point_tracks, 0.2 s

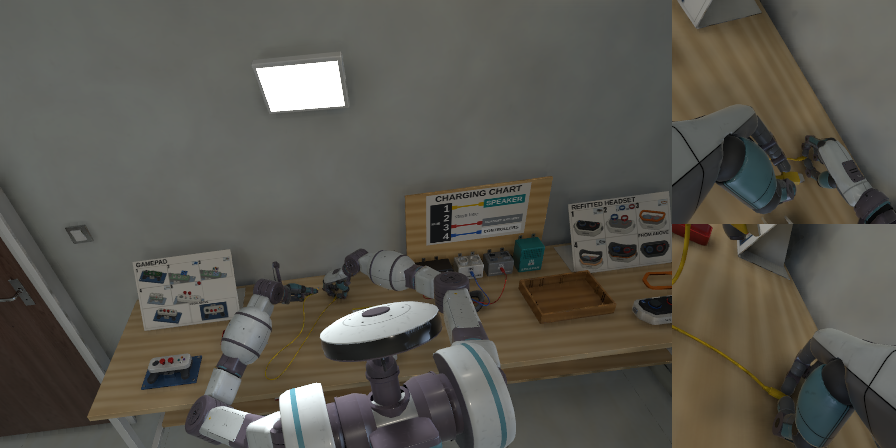R 3 318 1973, 12 81 57, -87 -19 46, 0, tips 24 45 133, 28 68 135, 9 55 86. L -97 272 1787, 88 5 47, 45 -39 -80, 2, tips 22 -43 153, 25 -74 155, 9 -56 79. Base. Camera 2186, -12 -81 -57
0: (332.4, 275.1, 1.905)
1: (337.8, 296.2, 1.968)
2: (333.8, 295.0, 1.978)
3: (0.024, 0.045, 0.133)
4: (0.028, 0.068, 0.135)
5: (0.009, 0.055, 0.086)
10: (282.4, 292.3, 1.730)
11: (311.8, 290.8, 1.778)
12: (309.5, 292.2, 1.795)
13: (0.022, -0.043, 0.153)
14: (0.025, -0.074, 0.155)
15: (0.009, -0.056, 0.079)
base: (0.000, 0.000, 0.000)

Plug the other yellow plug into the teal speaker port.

0: (332.4, 275.3, 1.905)
1: (337.8, 296.4, 1.969)
2: (333.8, 295.2, 1.978)
3: (0.025, 0.048, 0.132)
4: (0.027, 0.066, 0.134)
5: (0.009, 0.055, 0.084)
10: (282.4, 292.3, 1.730)
11: (311.7, 290.8, 1.779)
12: (309.6, 292.2, 1.795)
13: (0.026, -0.062, 0.146)
14: (0.028, -0.053, 0.147)
15: (0.009, -0.056, 0.078)
